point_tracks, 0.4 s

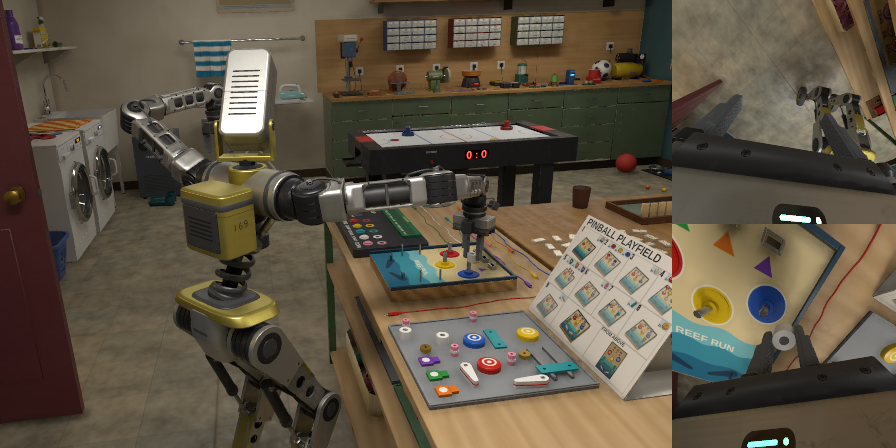R 397 89 1673, 3 95 31, 75 18 -63, 29. L -401 -241 1981, 3 95 32, 75 19 -63, 110. Base. Camera 748, -3 -95 -32
0: (473.2, 214.2, 1.635)
1: (464.0, 251.7, 1.688)
2: (479.2, 255.4, 1.657)
10: (215.3, 118.1, 1.943)
11: (230.8, 155.3, 1.940)
12: (207.1, 151.1, 2.022)
base: (0.000, 0.000, 0.000)

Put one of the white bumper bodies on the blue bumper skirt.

0: (469.9, 211.8, 1.671)
1: (462.0, 248.8, 1.723)
2: (475.0, 251.8, 1.696)
10: (215.3, 118.2, 1.943)
11: (230.8, 155.3, 1.940)
12: (207.1, 151.1, 2.022)
